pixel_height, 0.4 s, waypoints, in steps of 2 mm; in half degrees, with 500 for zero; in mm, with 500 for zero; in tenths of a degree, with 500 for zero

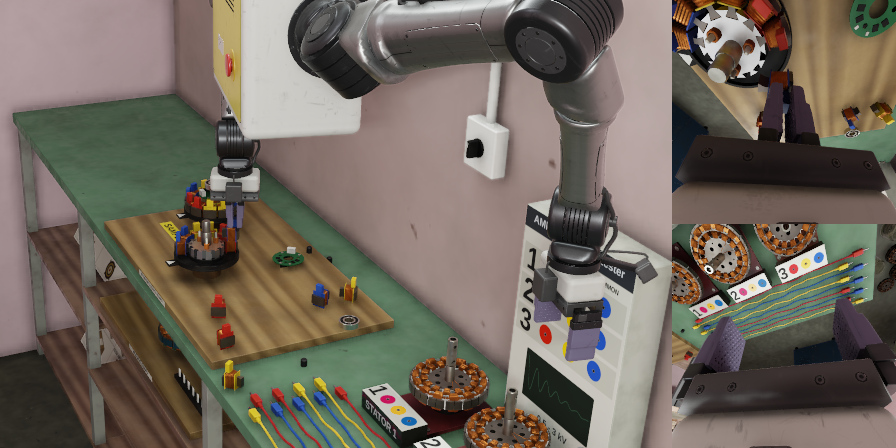R 337 758 1324, 0 100 0, 24 0 -97, 94. L -170 943 2060, 0 100 0, 100 0 1, 7. Base. Camera 1893, 1 42 91, 100 -4 0

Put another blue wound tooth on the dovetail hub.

R563330567 L233219472500505500493
